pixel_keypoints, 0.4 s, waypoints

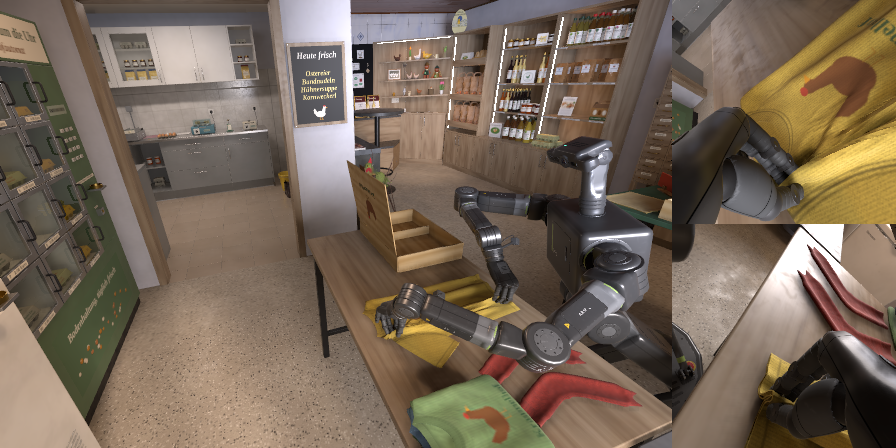R 584 260 1097, 5 91 41, 24 39 -89, 2, tips 15 35 125, 21 51 126, 4 51 126, -13 48 122, -28 49 109. L 187 332 993, 5 91 42, 30 39 -87, 4, tips 16 -30 125, 21 -50 125, 4 -49 126, -12 -48 122, -28 -90 109. Base. Camera 1543, -6 -91 -42

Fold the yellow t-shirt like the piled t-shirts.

R671567502664609499667611507t503528489i498484493m501492496r500500500l500499500 L559611503559659507557654499t502473490i498513494m500506496r500500500l501501500 B500500500
